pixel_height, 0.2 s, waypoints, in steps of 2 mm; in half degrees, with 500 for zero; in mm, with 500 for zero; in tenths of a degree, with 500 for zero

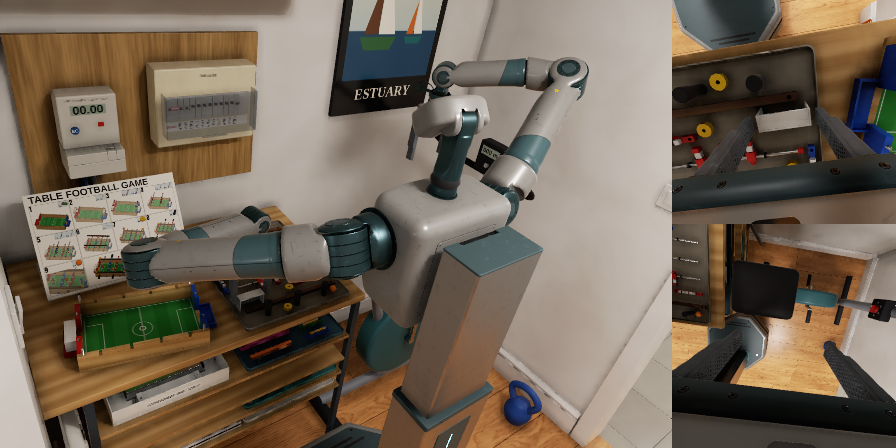R 387 653 1529, 0 100 0, 82 0 57, 128. L -119 1016 1161, 0 100 0, -82 0 -57, 95. Base. Camera 1903, 7 53 84, 99 -14 0

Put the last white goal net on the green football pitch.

R425152625500500500500 L249295439500499500500 B500500500
